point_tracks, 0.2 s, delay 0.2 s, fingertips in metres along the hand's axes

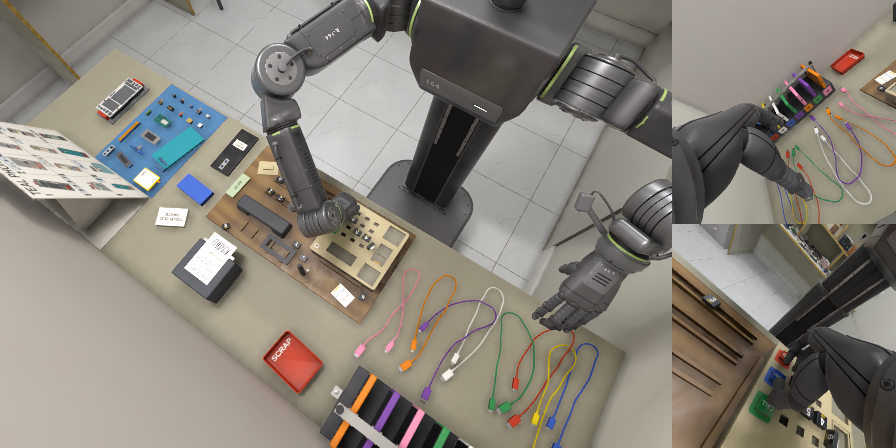R 12 -27 931, 2 36 93, 57 -77 28, 13, tips 14 21 90, 14 58 92, 6 36 62, -8 33 54, -18 33 49. L 365 116 596, 3 36 93, 58 -77 27, 81, tips 13 10 103, 18 -89 104, 3 -90 105, -11 -90 102, -24 -88 86. Base. Camera 1738, -3 -36 -93
0: (339.0, 192.9, 0.819)
1: (336.0, 217.6, 0.927)
2: (343.2, 208.0, 0.936)
3 thumb: (0.014, 0.021, 0.090)
4 index: (0.014, 0.058, 0.092)
5 middle: (0.006, 0.036, 0.062)
6 ring: (-0.008, 0.033, 0.054)
7 little: (-0.018, 0.033, 0.049)
10: (598.6, 276.7, 0.484)
11: (563.2, 268.0, 0.610)
12: (538.6, 316.8, 0.582)
13 thumb: (0.013, 0.010, 0.103)
14 index: (0.018, -0.089, 0.104)
15 middle: (0.003, -0.090, 0.105)
16 ring: (-0.011, -0.090, 0.102)
17 little: (-0.024, -0.088, 0.086)
base: (0.000, 0.000, 0.000)

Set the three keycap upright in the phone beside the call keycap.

0: (314.5, 163.1, 0.842)
1: (314.3, 190.5, 0.949)
2: (321.6, 181.3, 0.959)
4 index: (0.014, 0.057, 0.092)
6 ring: (-0.008, 0.034, 0.056)
7 little: (-0.018, 0.033, 0.050)
10: (598.3, 276.3, 0.484)
11: (563.0, 267.7, 0.610)
12: (538.4, 316.5, 0.582)
